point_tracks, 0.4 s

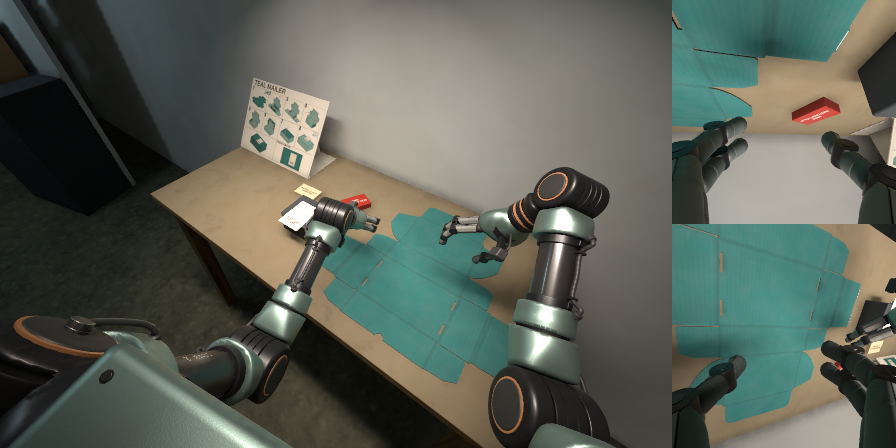R 284 53 637, -33 42 85, -82 -56 -5, 72, tips 0 -46 146, 12 43 147, -12 43 147. L 69 -20 837, 32 -1 95, -88 -39 29, 72, tips 0 45 146, 12 -43 147, -12 -43 147. Base. Camera 693, 0 -70 -71
0: (506.2, 224.5, 0.536)
1: (477.4, 257.8, 0.639)
2: (444.7, 234.9, 0.635)
3: (0.000, -0.046, 0.146)
4: (0.012, 0.043, 0.147)
5: (-0.012, 0.043, 0.147)
10: (347.3, 215.6, 0.723)
11: (344.7, 210.6, 0.850)
12: (372.5, 222.4, 0.824)
13: (0.000, 0.045, 0.146)
14: (0.012, -0.043, 0.147)
15: (-0.012, -0.043, 0.147)
base: (0.000, 0.000, 0.000)

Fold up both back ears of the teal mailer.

0: (507.9, 277.5, 0.535)
1: (477.3, 301.3, 0.641)
2: (444.3, 277.6, 0.633)
3: (0.000, -0.047, 0.146)
4: (0.012, 0.046, 0.147)
5: (-0.012, 0.046, 0.147)
10: (365.4, 207.6, 0.746)
11: (361.5, 218.1, 0.873)
12: (390.7, 226.6, 0.830)
13: (0.000, 0.047, 0.146)
14: (0.012, -0.046, 0.147)
15: (-0.012, -0.046, 0.147)
